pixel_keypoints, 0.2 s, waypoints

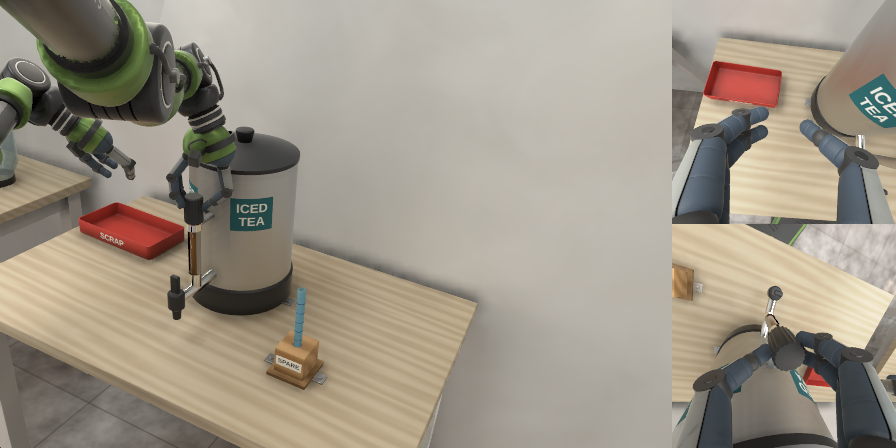R -256 -40 1009, -33 84 44, -94 -31 -11, 25, tips 0 -20 144, 12 21 146, -12 22 146. L -438 -108 1115, 16 48 86, 91 27 -32, 34, tips 0 26 145, 12 -25 147, -12 -25 147. Base. Camera 724, 10 -89 -46

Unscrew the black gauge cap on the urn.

R373369511368463505352461495t500528487i500477491m500476490 L250364500295425498272414501t500501499i500500500m500500500 B500500500
